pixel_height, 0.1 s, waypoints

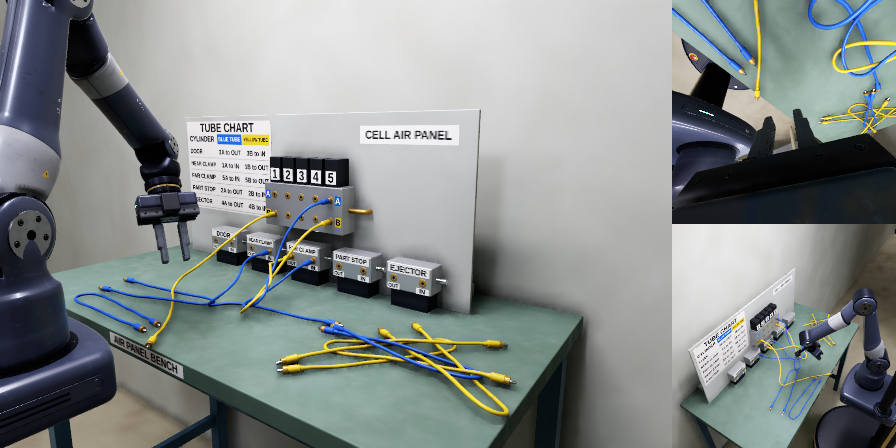R -310 242 912, 23 89 -40, 86 0 52, 28. Base. Camera 390, 0 20 98, 100 1 0

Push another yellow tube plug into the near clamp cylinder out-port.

R154288098500521501500 B500500500
